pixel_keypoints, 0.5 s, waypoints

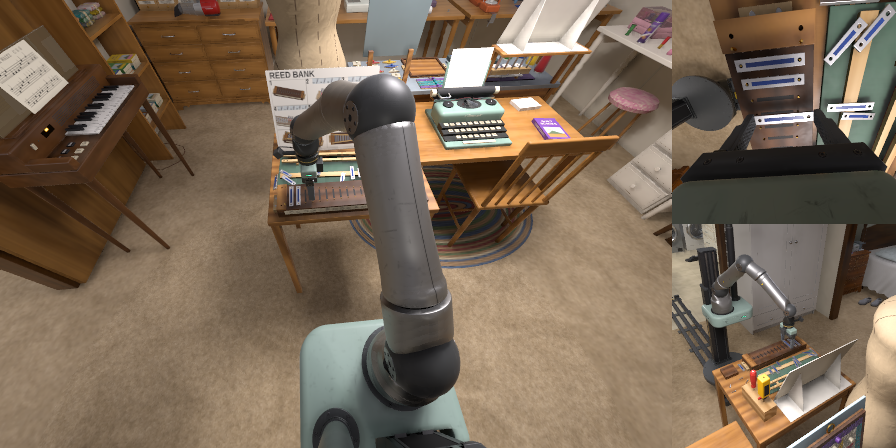R -86 -130 843, 0 57 82, -9 -82 57, 84. Camera 1452, 0 -57 -82

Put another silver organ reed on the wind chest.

R464410500468466504468436497
